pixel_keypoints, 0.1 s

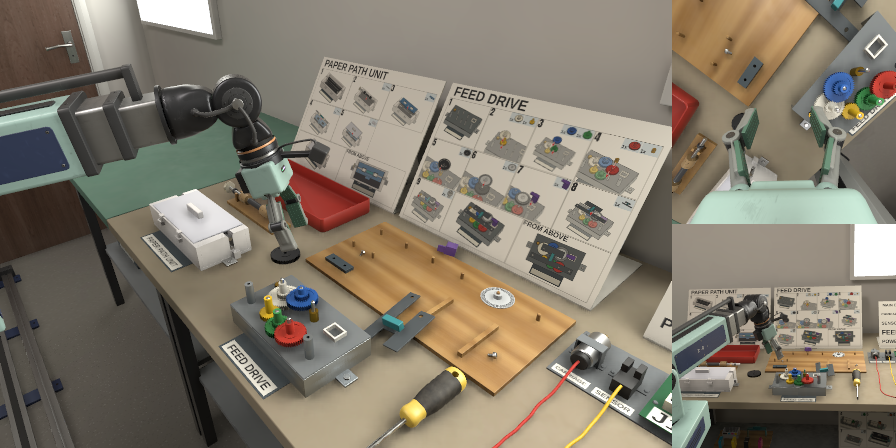R -70 13 784, 33 85 42, -16 49 -86, 67. Base. Camera 512, -4 -87 -50

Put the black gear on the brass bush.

R424403544453474551451514549 B500500500
